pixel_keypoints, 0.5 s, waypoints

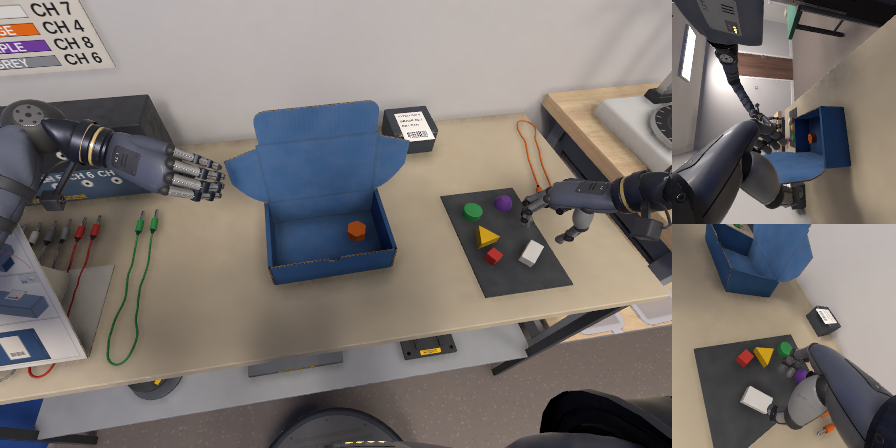R 411 9 644, 0 59 81, -73 -55 40, 49, tips 15 15 124, 24 78 125, 7 79 125, -10 40 66, -22 39 59. L -235 -72 568, 54 2 84, -76 -43 49, 65, tips 15 -7 124, 21 -87 126, 4 -87 126, -13 -87 122, -28 -89 109. Camera 616, 0 -59 -81

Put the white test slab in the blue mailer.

R758448503737524502703495502t500499500i500500500r500500500l501500499 L292422498353425496378450501t500500500i500500500m500500500r500500500l501501500
